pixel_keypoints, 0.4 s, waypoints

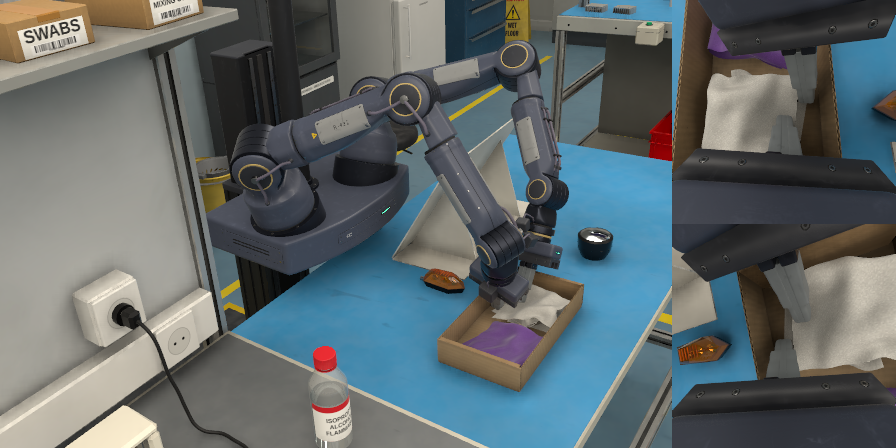R 337 164 1469, 17 56 81, 71 50 -49, 0. L 387 151 1480, -24 97 3, -72 -20 67, 0. Base. Camera 880, -8 -88 -47

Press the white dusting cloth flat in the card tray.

R660576496653615497664625495 L696524501678605501686609501 B500500500
